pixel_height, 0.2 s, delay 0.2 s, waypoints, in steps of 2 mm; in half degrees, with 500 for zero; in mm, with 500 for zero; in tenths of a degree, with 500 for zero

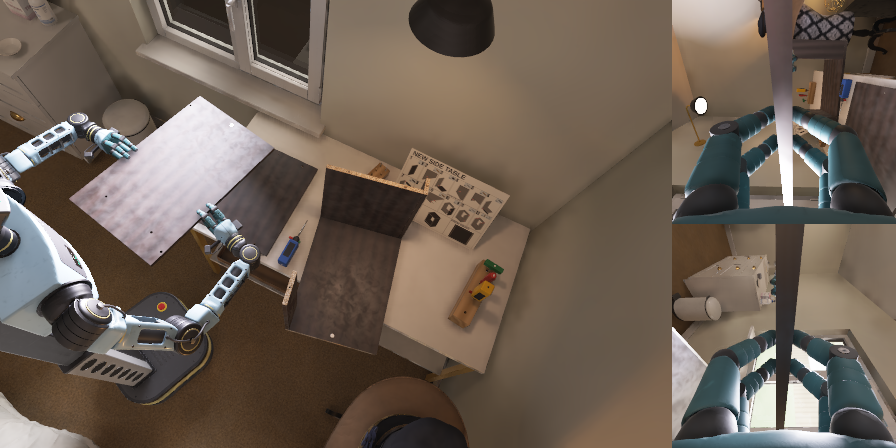R -319 1319 611, -71 0 71, 1 -100 1, 7, tips 19 -12 130, 19 12 131, -19 10 130, -19 -13 131. L -590 1321 815, 87 0 -49, 0 100 -1, 7, tips 19 12 130, 19 -12 131, -19 -10 130, -19 13 131. Base. Camera 2448, 7 91 40, 100 -8 0

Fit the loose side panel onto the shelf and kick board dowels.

R206220570501499499493t499535476i500453451m500453452r500550447 L135157569502501499493t500466476i500548450m500546452r500450448 B500500500
